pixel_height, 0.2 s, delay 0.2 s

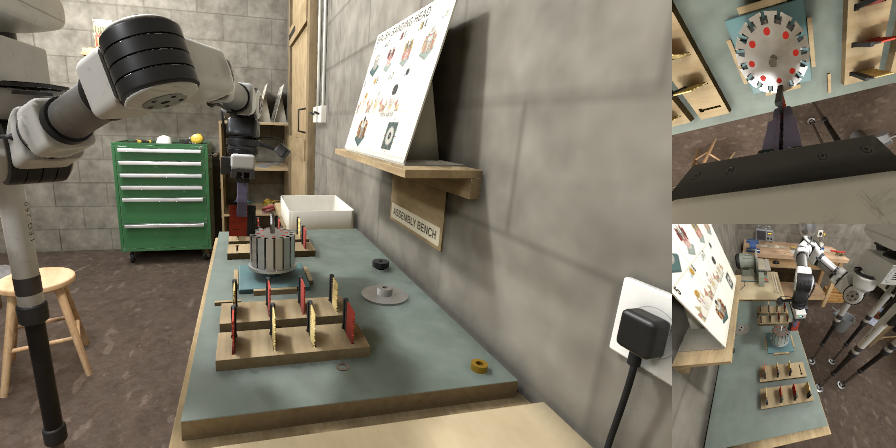R -197 189 854, -3 100 -7, 22 -6 -97, 2. Base. Camera 377, 1 24 97, 100 -3 0

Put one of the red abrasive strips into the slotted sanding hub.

R240223159507500497498 B500500500
